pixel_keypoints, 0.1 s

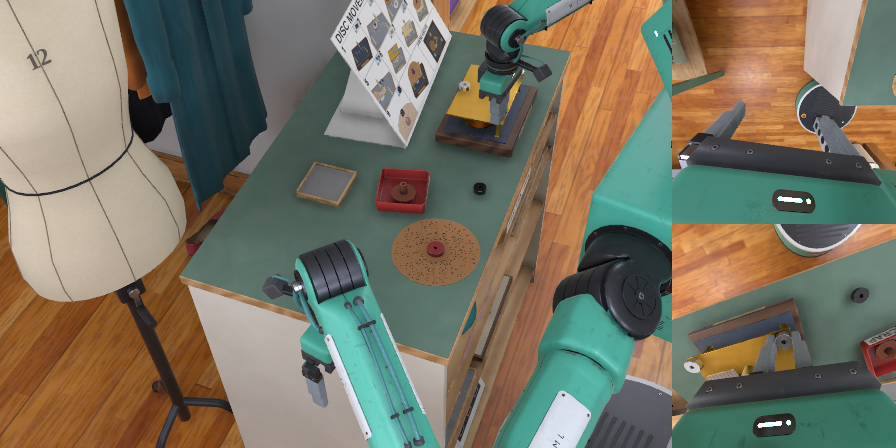R 338 -229 1696, 9 68 73, -52 66 -54, 23. L 13 201 1156, 9 67 73, 57 -64 52, 110. Base. Camera 1209, -9 -67 -73

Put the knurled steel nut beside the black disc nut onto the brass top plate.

R663264501664332495656338506 L500636500533662500481762500 B500500500
